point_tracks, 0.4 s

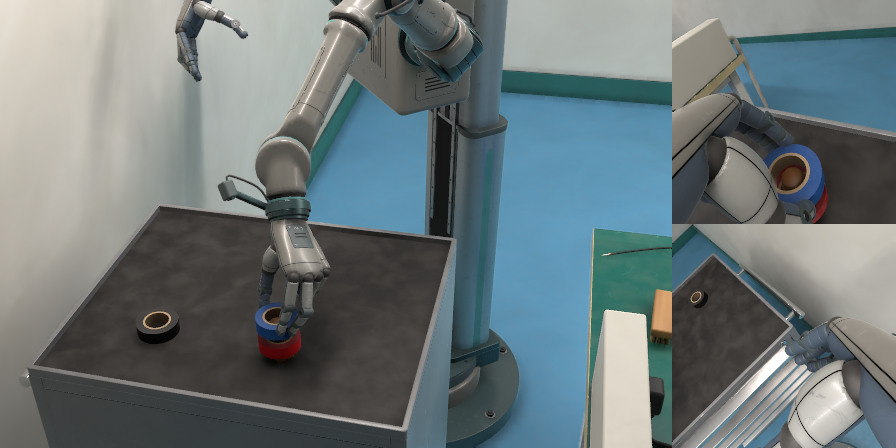R -219 -317 1644, 63 76 -15, -77 64 1, 93, tips 15 -10 122, 21 103 119, 4 105 123, -13 105 119, -28 101 98. L -84 129 1269, -27 90 34, -53 -43 73, 53, tips 15 -12 122, 25 -80 123, 6 -81 123, -8 -28 65, -16 -31 56. Camera 873, -3 -84 -55
0: (176.8, 4.7, 1.662)
1: (239.6, 31.7, 1.643)
2: (192.8, 71.2, 1.644)
3: (0.015, -0.010, 0.122)
4: (0.021, 0.103, 0.119)
5: (0.004, 0.105, 0.123)
6: (-0.013, 0.105, 0.119)
7: (-0.028, 0.101, 0.098)
10: (297.1, 237.8, 1.228)
11: (263.8, 300.4, 1.295)
12: (288.3, 326.5, 1.242)
13: (0.015, -0.012, 0.122)
14: (0.025, -0.080, 0.123)
15: (0.006, -0.081, 0.123)
16: (-0.008, -0.028, 0.065)
17: (-0.016, -0.031, 0.056)

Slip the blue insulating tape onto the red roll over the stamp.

0: (176.8, 4.8, 1.663)
1: (239.6, 31.8, 1.644)
2: (192.8, 71.2, 1.644)
10: (297.8, 248.2, 1.237)
11: (267.0, 312.5, 1.299)
12: (286.4, 333.4, 1.256)
13: (0.016, -0.031, 0.118)
14: (0.023, -0.070, 0.122)
15: (0.006, -0.069, 0.121)
16: (-0.008, -0.028, 0.064)
17: (-0.016, -0.031, 0.058)
